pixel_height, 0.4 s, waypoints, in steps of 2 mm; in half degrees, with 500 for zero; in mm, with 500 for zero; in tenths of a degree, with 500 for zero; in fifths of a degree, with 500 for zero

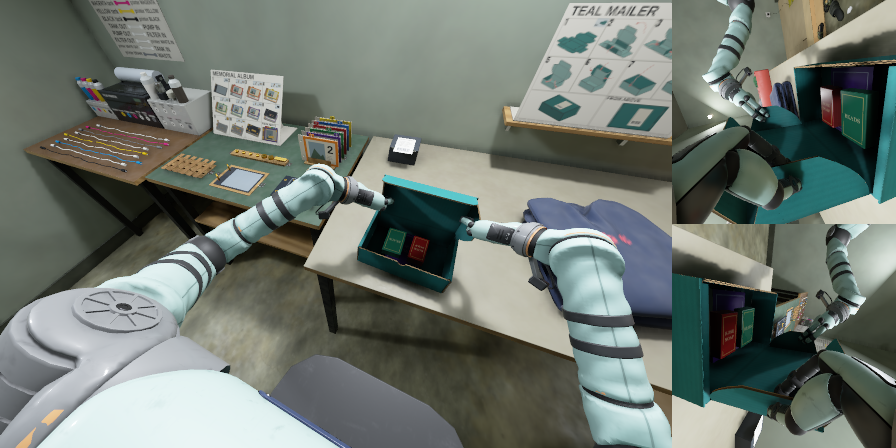R 313 427 347, 18 60 78, -96 -8 28, 0, tips 12 31 103, 18 39 104, 3 45 102. L 109 427 438, 48 60 65, -84 8 54, 0, tips 14 -32 103, 18 -42 105, 4 -42 102. Base. Head 25 45. Camera 1399, -3 76 65, 100 4 0

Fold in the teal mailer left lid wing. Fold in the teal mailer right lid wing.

R464233478520507502500t505525488i498484491m500498499 L382211478511493483500t502476488i498520489m500501500
